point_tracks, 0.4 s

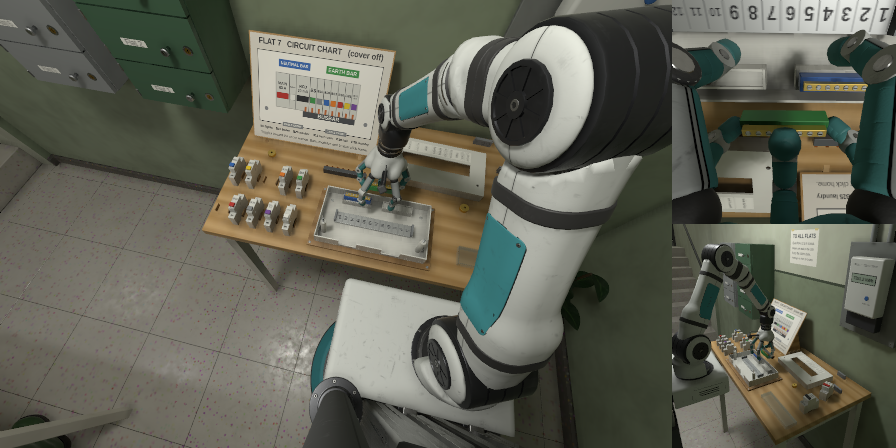R 123 -99 802, -3 52 85, -40 -79 47, 73, tips 0 -65 147, 62 -20 147, 29 37 147, 13 -17 93, -44 -16 147. Base. Camera 760, 0 -44 -90
0: (386.3, 157.3, 0.699)
1: (386.6, 200.2, 0.780)
2: (370.9, 176.2, 0.823)
3: (0.000, -0.065, 0.147)
4: (0.062, -0.020, 0.147)
5: (0.029, 0.037, 0.147)
6: (0.013, -0.017, 0.093)
7: (-0.044, -0.016, 0.147)
base: (0.000, 0.000, 0.000)

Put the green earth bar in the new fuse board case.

0: (408.3, 174.0, 0.697)
1: (405.2, 213.9, 0.778)
2: (391.1, 193.3, 0.816)
4: (0.063, -0.021, 0.147)
5: (0.013, 0.023, 0.142)
7: (-0.027, -0.006, 0.142)
